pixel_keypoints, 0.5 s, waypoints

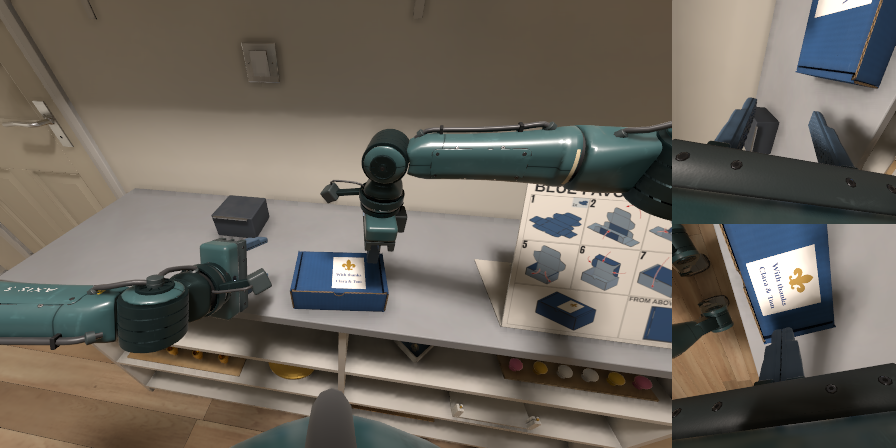R 71 62 487, 0 75 66, 5 -66 75, 0. L -143 67 471, 26 -15 95, -3 99 17, 60. Base. Camera 484, 0 -79 -62

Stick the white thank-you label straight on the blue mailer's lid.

R576444487568548425561507526 L378587500424581500423520500 B500500500
